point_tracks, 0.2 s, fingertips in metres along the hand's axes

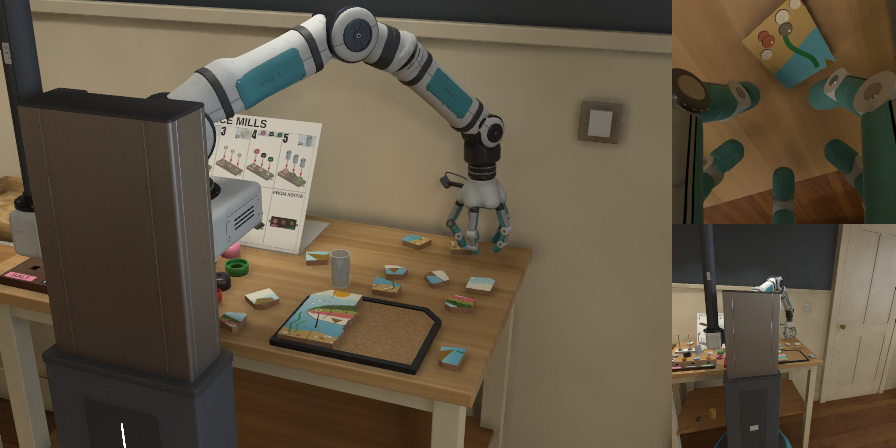R 318 38 1768, 5 93 36, 98 1 -17, 63, tips 0 -40 147, 38 -12 146, 23 32 147, -23 32 147, -38 -12 147. Base. Camera 781, -1 -92 -40
0: (480.8, 188.4, 1.725)
1: (460.9, 240.1, 1.775)
2: (499.7, 240.6, 1.761)
3 thumb: (0.000, -0.040, 0.147)
4 index: (0.038, -0.012, 0.146)
5 middle: (0.023, 0.032, 0.147)
6 ring: (-0.023, 0.032, 0.147)
7 little: (-0.038, -0.012, 0.147)
base: (0.000, 0.000, 0.000)

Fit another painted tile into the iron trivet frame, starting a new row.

0: (473.2, 183.0, 1.739)
1: (453.6, 234.6, 1.786)
2: (489.6, 233.9, 1.782)
3 thumb: (0.000, -0.039, 0.147)
4 index: (0.037, -0.012, 0.146)
5 middle: (0.022, 0.031, 0.147)
6 ring: (-0.022, 0.031, 0.147)
7 little: (-0.037, -0.012, 0.147)
